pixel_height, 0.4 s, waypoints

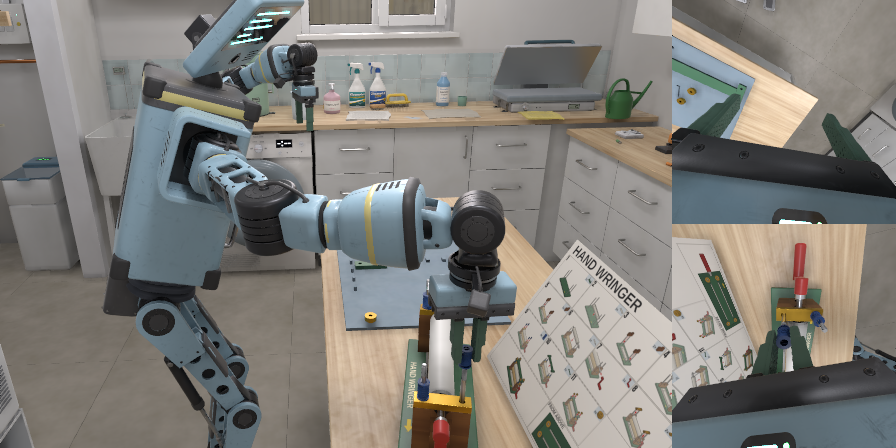R 185 480 657, 0 100 -1, -100 0 -8, 18. L -105 354 1698, 0 100 0, -32 0 95, 110. Base. Camera 689, -1 38 92, 100 1 0

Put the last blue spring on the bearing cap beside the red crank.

R465358198500500500482 L304122335 B500500500
